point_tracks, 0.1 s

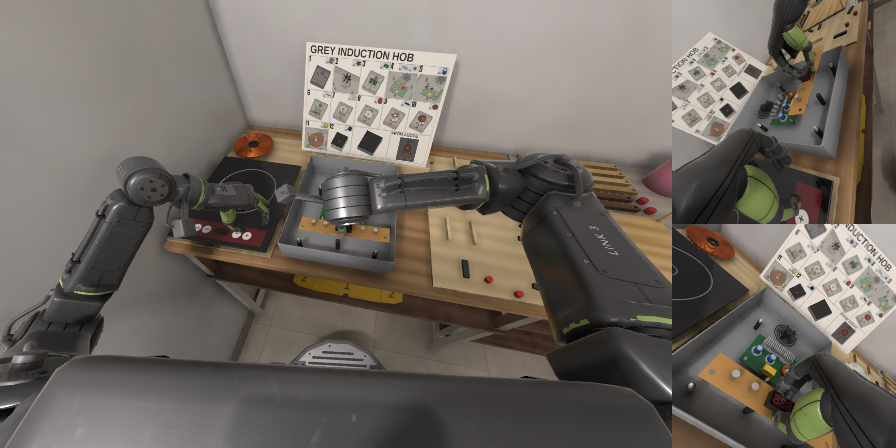R 18 2 533, -1 61 79, 19 -78 60, 14, tips 14 33 124, 23 62 125, 5 62 125, -10 43 56, -22 42 51. L -204 -1 546, 1 55 84, -83 47 -29, 37, tips 15 -21 124, 23 -73 125, 7 -72 125, -10 -40 66, -22 -39 60. Base. Head 3 55. Camera 555, 0 -57 -82
0: (344.7, 186.6, 0.438)
1: (341.4, 229.7, 0.522)
2: (343.7, 218.5, 0.543)
3: (0.014, 0.033, 0.124)
4: (0.023, 0.062, 0.125)
5: (0.005, 0.062, 0.125)
6: (-0.010, 0.043, 0.056)
7: (-0.022, 0.042, 0.051)
10: (231.4, 189.7, 0.445)
11: (240.0, 228.3, 0.537)
12: (262.0, 217.4, 0.554)
13: (0.015, -0.021, 0.124)
14: (0.023, -0.073, 0.125)
15: (0.007, -0.072, 0.125)
16: (-0.010, -0.040, 0.066)
17: (-0.022, -0.039, 0.060)
base: (0.000, 0.000, 0.000)
head: (0.048, 0.957)

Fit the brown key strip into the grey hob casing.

0: (336.0, 198.1, 0.453)
1: (334.6, 236.0, 0.541)
2: (336.0, 229.4, 0.554)
3: (0.017, 0.062, 0.112)
4: (0.021, 0.046, 0.120)
5: (0.005, 0.047, 0.118)
7: (-0.021, 0.042, 0.051)
10: (231.3, 189.8, 0.445)
11: (240.0, 228.3, 0.538)
12: (261.9, 217.4, 0.554)
17: (-0.021, -0.039, 0.060)
